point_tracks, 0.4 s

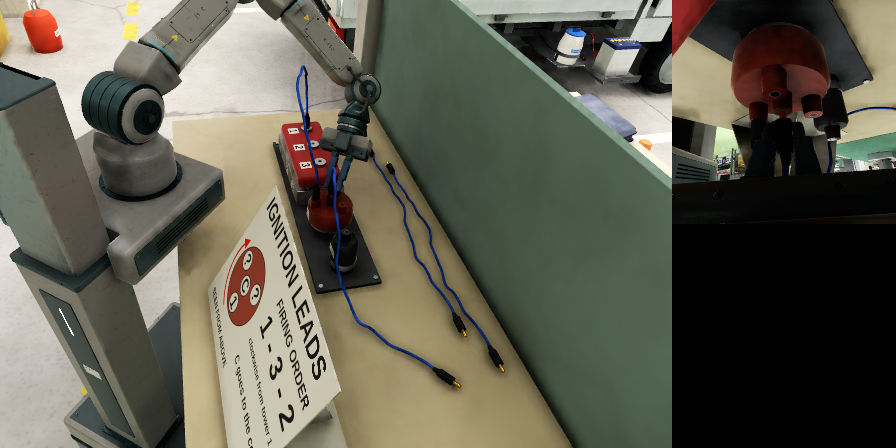R -6 -90 1120, -30 95 0, 93 29 -22, 16. Base. Camera 839, 7 -73 -68
0: (348.1, 133.8, 1.120)
1: (325.2, 181.7, 1.124)
2: (339.7, 185.9, 1.116)
base: (0.000, 0.000, 0.000)

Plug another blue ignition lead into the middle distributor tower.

0: (347.3, 139.9, 1.131)
1: (327.8, 188.3, 1.133)
2: (335.8, 190.7, 1.129)
